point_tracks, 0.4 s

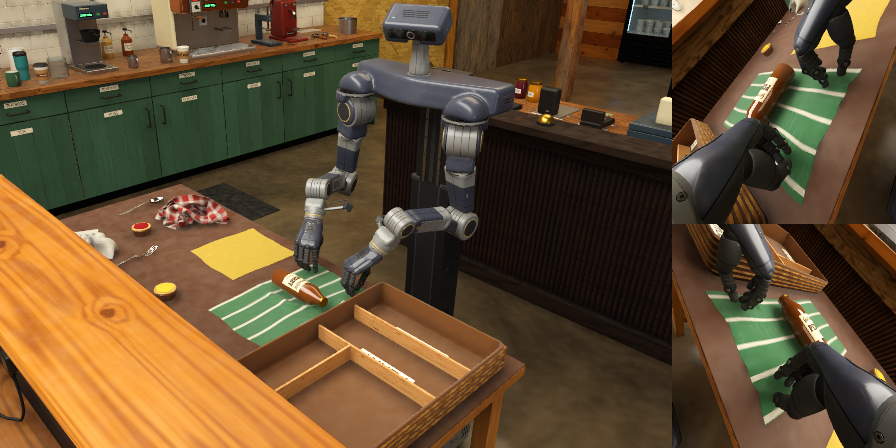R -68 127 1873, -1 90 43, -23 42 -88, 16, tips 13 31 124, 24 64 129, 2 61 127, -13 61 122, -29 63 111. L 58 185 1756, -1 90 44, 98 -8 18, 3, tips 15 -44 121, 22 -66 126, 3 -59 125, -13 -64 123, -29 -64 111. Base. Camera 964, 0 -90 -44
0: (312.8, 229.1, 1.821)
1: (314.7, 261.1, 1.889)
2: (311.6, 266.7, 1.857)
3: (0.013, 0.031, 0.124)
4: (0.024, 0.064, 0.129)
5: (0.002, 0.061, 0.127)
6: (-0.013, 0.061, 0.122)
7: (-0.029, 0.063, 0.111)
10: (356.3, 250.3, 1.703)
11: (359.0, 286.2, 1.758)
12: (351.3, 286.9, 1.754)
13: (0.015, -0.044, 0.121)
14: (0.022, -0.066, 0.126)
15: (0.003, -0.059, 0.125)
16: (-0.013, -0.064, 0.123)
17: (-0.029, -0.064, 0.111)
base: (0.000, 0.000, 0.000)

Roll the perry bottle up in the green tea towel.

0: (311.5, 229.1, 1.820)
1: (315.6, 258.7, 1.903)
2: (307.9, 269.5, 1.840)
3: (0.014, 0.012, 0.124)
4: (0.023, 0.081, 0.126)
5: (0.003, 0.081, 0.126)
6: (-0.012, 0.081, 0.121)
7: (-0.028, 0.083, 0.109)
10: (357.1, 250.9, 1.698)
11: (367.7, 285.6, 1.760)
12: (343.3, 288.8, 1.742)
13: (0.014, -0.012, 0.123)
14: (0.021, -0.081, 0.126)
15: (0.004, -0.080, 0.126)
16: (-0.013, -0.080, 0.122)
17: (-0.028, -0.082, 0.109)
